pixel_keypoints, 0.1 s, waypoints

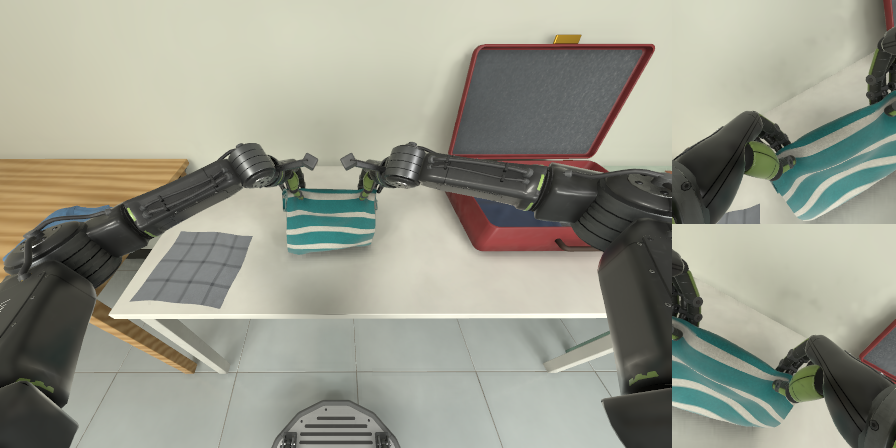R 74 -84 649, -21 55 81, 1 -82 57, 7, tips 16 36 125, 22 58 126, 4 59 126, -13 53 122, -28 54 109. L -98 -86 648, 20 55 81, -1 83 -56, 9, tips 17 -36 125, 21 -60 126, 3 -59 126, -13 -56 122, -27 -54 109. Base. Head 0 46. Camera 625, 0 -69 -72

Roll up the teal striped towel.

R541402502526457504526449497t499506498i499494498m501496498r501499500l500500500 L448401501463456504464448497t500482494i499512496m501507497r501503499l500500500 B500500500 E500496
